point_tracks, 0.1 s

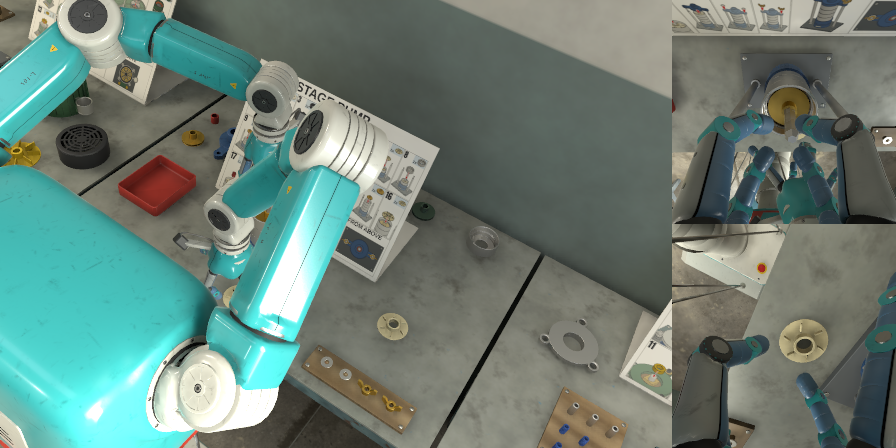R -192 116 1137, -14 67 73, 78 -39 50, 38, tips 0 -26 123, 95 0 110, 0 25 123, -92 0 112. L -125 -68 1135, -12 67 73, 97 -7 23, 30, tips 0 22 123, 21 0 123, 0 -21 123, -21 0 123. Base. Camera 1004, 13 -67 -74
0: (230.8, 244.0, 1.049)
1: (216.1, 293.3, 1.123)
2: (243.3, 279.5, 1.152)
3: (0.000, -0.026, 0.123)
4: (0.095, 0.000, 0.110)
5: (0.000, 0.025, 0.123)
6: (-0.092, 0.000, 0.112)
10: (269.4, 134.5, 1.048)
11: (280.1, 184.9, 1.141)
12: (252.9, 186.5, 1.130)
13: (0.000, 0.022, 0.123)
14: (0.021, 0.000, 0.123)
15: (0.000, -0.021, 0.123)
16: (-0.021, 0.000, 0.123)
base: (0.000, 0.000, 0.000)

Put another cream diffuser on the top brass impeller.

0: (238.4, 238.3, 1.065)
1: (223.4, 287.4, 1.139)
2: (250.4, 273.7, 1.168)
4: (0.097, 0.000, 0.108)
5: (0.000, 0.026, 0.123)
6: (-0.096, 0.000, 0.108)
10: (253.4, 110.2, 1.037)
11: (266.3, 163.1, 1.131)
12: (236.8, 163.8, 1.120)
13: (0.000, 0.023, 0.123)
14: (0.023, 0.000, 0.123)
15: (0.000, -0.023, 0.123)
16: (-0.023, 0.000, 0.123)
